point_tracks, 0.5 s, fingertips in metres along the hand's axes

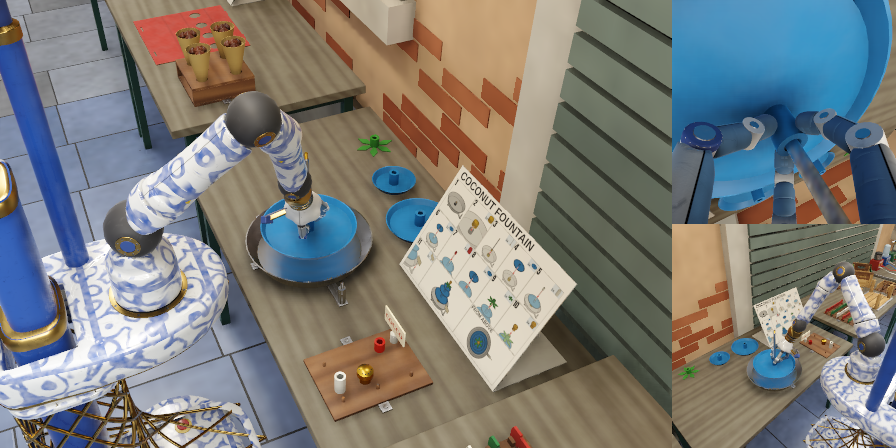R -70 -7 1832, 7 33 94, 11 -94 32, 22, tips 0 -15 144, 16 10 146, -19 12 146. Base. Camera 2046, 0 -75 -66
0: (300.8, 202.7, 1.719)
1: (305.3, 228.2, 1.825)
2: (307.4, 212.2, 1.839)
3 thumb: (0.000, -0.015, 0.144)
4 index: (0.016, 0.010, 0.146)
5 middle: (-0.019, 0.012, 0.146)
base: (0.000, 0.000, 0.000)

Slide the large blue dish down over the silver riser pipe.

0: (300.9, 202.0, 1.720)
1: (305.0, 229.0, 1.825)
2: (307.6, 209.7, 1.841)
3 thumb: (0.000, -0.021, 0.145)
4 index: (0.021, 0.012, 0.146)
5 middle: (-0.024, 0.014, 0.147)
